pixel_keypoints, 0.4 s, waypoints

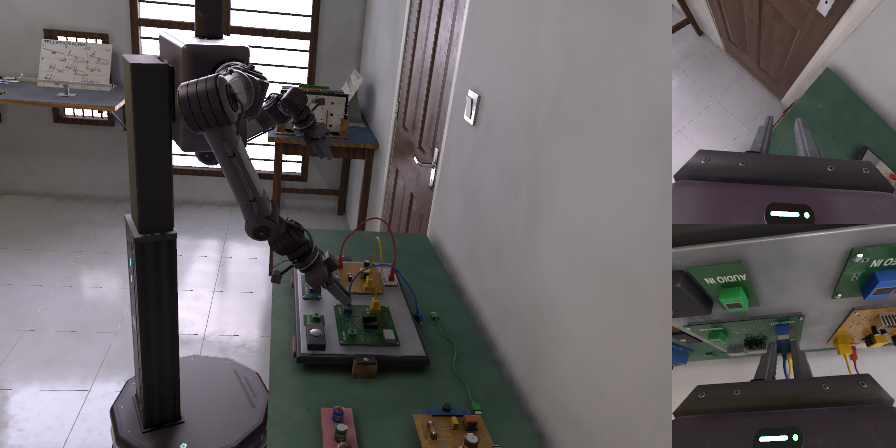R 20 172 1326, 63 69 36, -8 -41 91, 19. L -34 -219 1796, 44 69 58, 66 19 -73, 30. Base. Camera 768, 9 -91 -40

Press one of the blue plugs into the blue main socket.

R474563503507617509506610497 L471352500 B500500500
